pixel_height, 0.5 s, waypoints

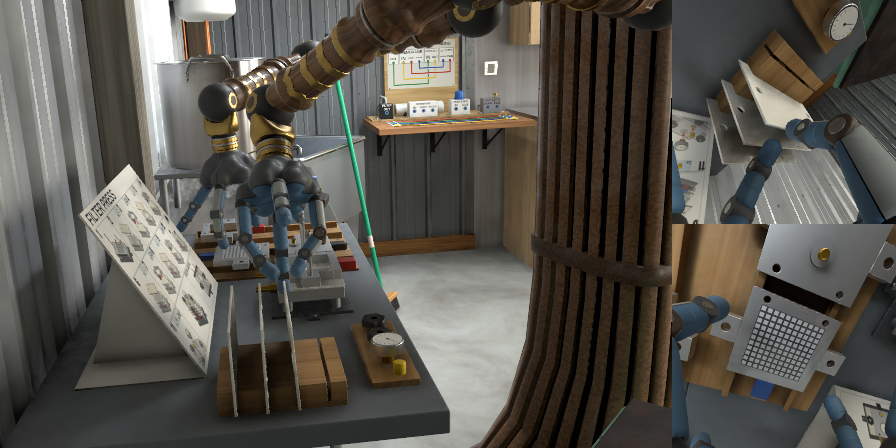R -230 400 1509, 10 100 -3, -29 0 -96, 150, tips 0 -85 179, 146 0 158, 0 85 179, -146 0 158. L -92 330 1016, 8 79 -61, 99 0 12, 14, tips 0 16 179, 146 0 158, 0 -17 179, -146 0 158. Base. Camera 484, -1 25 97, 100 4 0

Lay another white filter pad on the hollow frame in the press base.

R239229083500500500499t500500500i500500500m500500500r500500500 L284286122500500500500t500500499i500500500m500500500r500500500
